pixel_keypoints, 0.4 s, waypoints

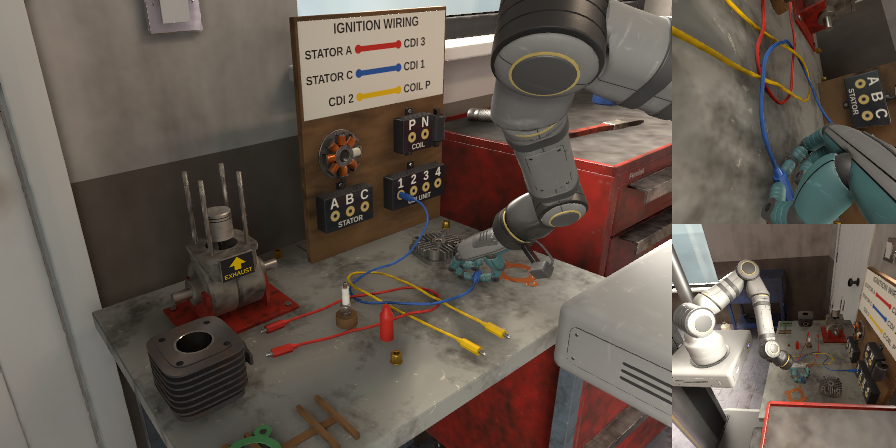R 231 92 880, 19 68 70, -93 -10 35, 3, tips 15 28 90, 15 50 91, 6 36 62. Base. Camera 440, -5 -92 -39

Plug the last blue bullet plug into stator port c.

R638508500643583501632580499t501507497i501494497m500500495 B500500500
